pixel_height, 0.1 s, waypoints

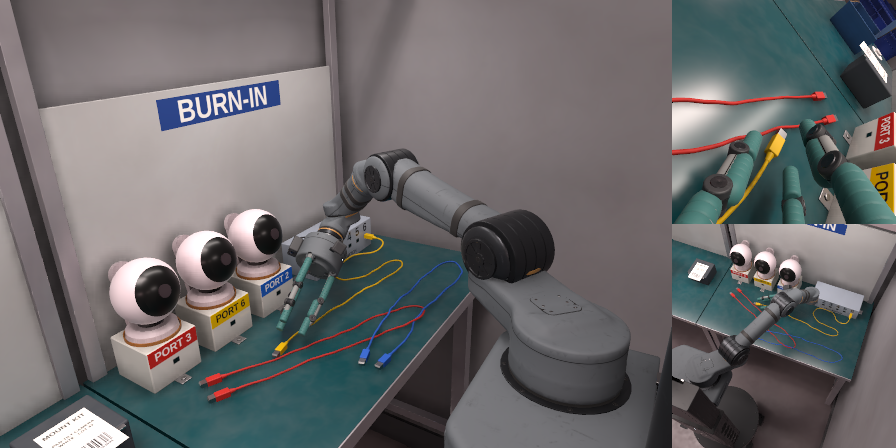R -120 545 871, -38 50 -78, -22 -86 -45, 44. Base. Camera 593, -2 36 93, 100 5 0

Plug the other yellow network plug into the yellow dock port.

R288324045500500500487 B500500500
